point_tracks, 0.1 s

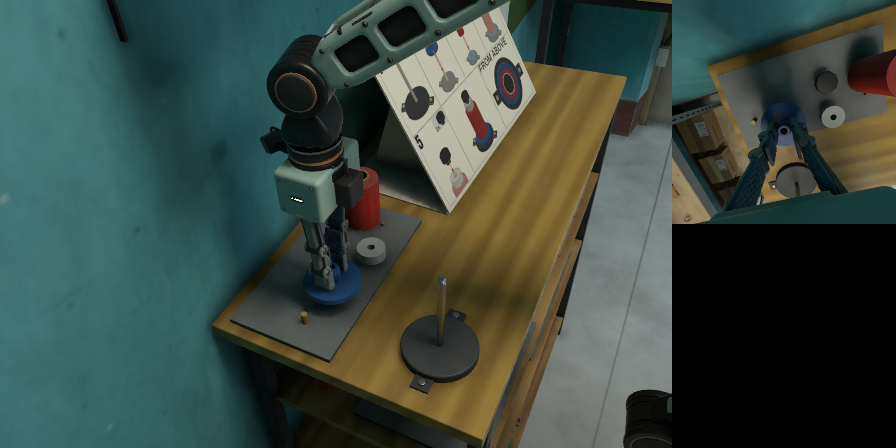R -7 56 809, 8 74 66, 50 -61 62, 23. Camera 643, -9 -75 -66
0: (320.8, 195.8, 0.729)
1: (321.5, 275.8, 0.796)
2: (337.7, 254.8, 0.822)

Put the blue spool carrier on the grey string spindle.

0: (322.9, 194.6, 0.727)
1: (325.3, 272.5, 0.796)
2: (337.8, 256.2, 0.817)
